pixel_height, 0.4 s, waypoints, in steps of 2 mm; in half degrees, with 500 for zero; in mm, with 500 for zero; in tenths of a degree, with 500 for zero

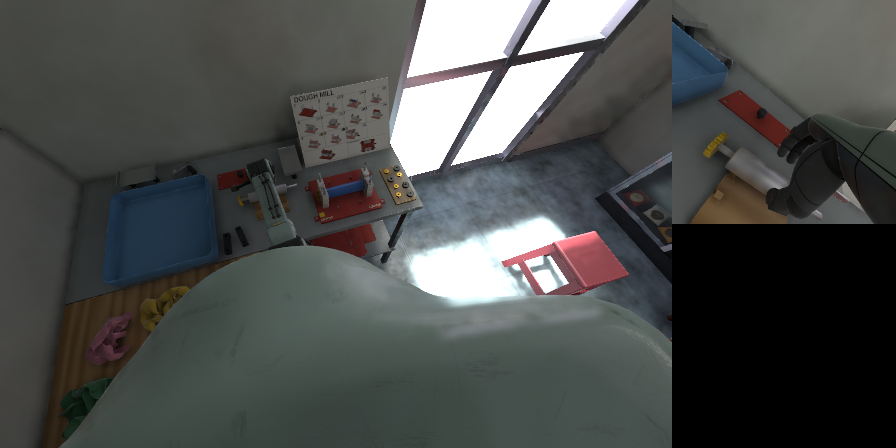R -293 870 617, 1 100 0, -33 0 94, 51, tips 20 21 148, 31 91 150, 8 92 150, -13 49 79. Base. Camera 1751, 0 89 45, 100 0 0

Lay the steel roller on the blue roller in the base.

R266191418500500501499t500500500i500501500r500500499 B500500500
